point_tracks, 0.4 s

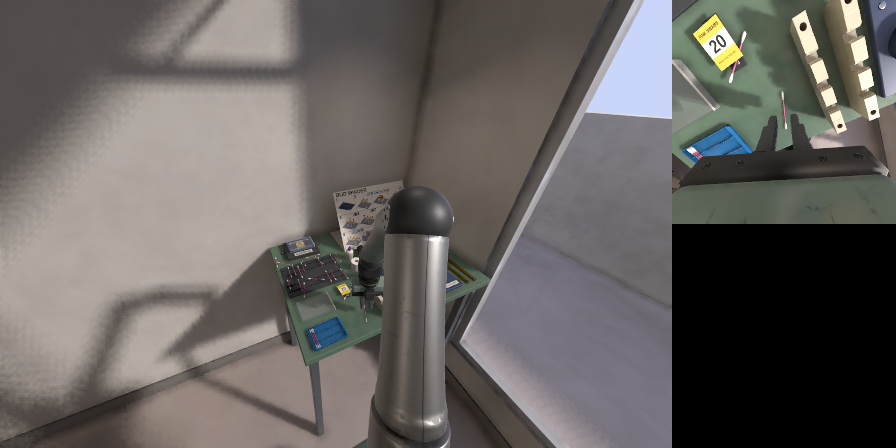R 108 290 802, 0 85 52, 100 -1 2, 18. Base. Camera 719, 0 -85 -53
0: (367.7, 280.0, 0.739)
1: (359.8, 304.2, 0.802)
2: (370.5, 303.9, 0.802)
base: (0.000, 0.000, 0.000)

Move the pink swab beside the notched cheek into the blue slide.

0: (367.6, 282.7, 0.743)
1: (360.1, 306.3, 0.807)
2: (369.9, 306.1, 0.808)
